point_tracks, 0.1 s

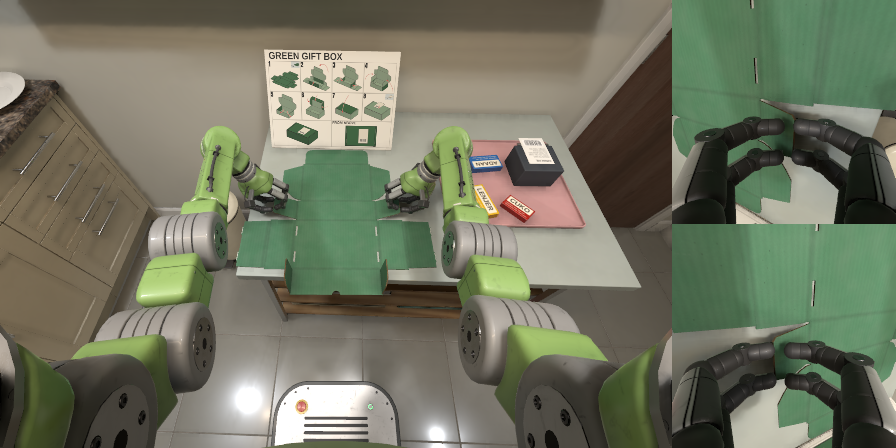R 176 -55 908, -38 50 78, -93 -21 -32, 8, tips 18 -16 129, 18 8 127, -18 8 127, -18 -16 129. L -172 -55 907, 38 49 78, -93 20 32, 8, tips 18 16 128, 18 -7 127, -18 -7 127, -18 16 129. Base. Head 0 57. Camera 771, 0 -54 -84
0: (418.5, 180.1, 0.814)
1: (398.6, 205.7, 0.913)
2: (390.4, 203.5, 0.904)
3: (0.018, -0.016, 0.129)
4: (0.018, 0.008, 0.127)
5: (-0.018, 0.008, 0.127)
6: (-0.018, -0.016, 0.129)
10: (252.9, 179.9, 0.813)
11: (272.8, 205.4, 0.911)
12: (280.9, 203.3, 0.902)
13: (0.018, 0.016, 0.128)
14: (0.018, -0.007, 0.127)
15: (-0.018, -0.007, 0.127)
16: (-0.018, 0.016, 0.129)
base: (0.000, 0.000, 0.000)
head: (0.002, 1.000)

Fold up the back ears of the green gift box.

0: (409.6, 175.6, 0.799)
1: (391.5, 202.5, 0.897)
2: (382.6, 200.3, 0.889)
3: (0.018, -0.014, 0.130)
4: (0.018, 0.012, 0.129)
5: (-0.018, 0.012, 0.129)
6: (-0.018, -0.013, 0.129)
10: (262.0, 175.3, 0.797)
11: (280.0, 202.2, 0.896)
12: (288.8, 200.1, 0.887)
13: (0.018, 0.014, 0.130)
14: (0.018, -0.011, 0.129)
15: (-0.018, -0.011, 0.129)
16: (-0.018, 0.014, 0.130)
